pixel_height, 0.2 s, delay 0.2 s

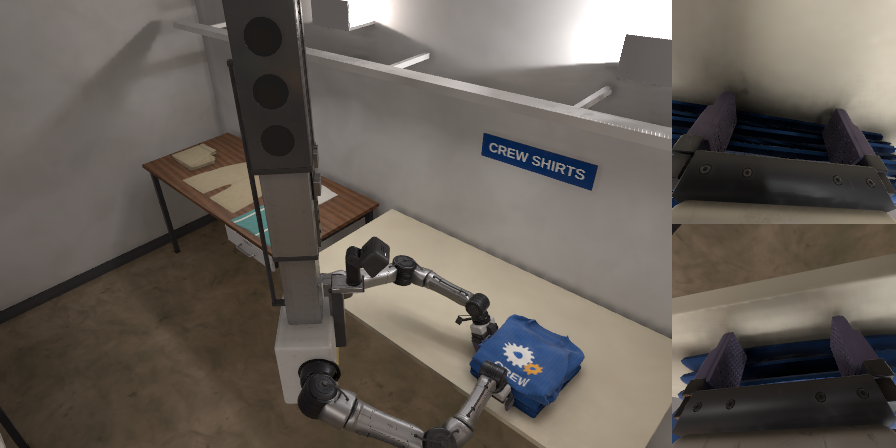R 467 1508 1106, 22 95 21, -68 0 73, 91. L 500 1507 1352, 25 93 -28, 73 1 68, 94. Base. Camera 1529, -4 55 83, 100 7 0

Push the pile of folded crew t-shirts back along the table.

R505396021500500500501 L495343022500500500500 B500500500
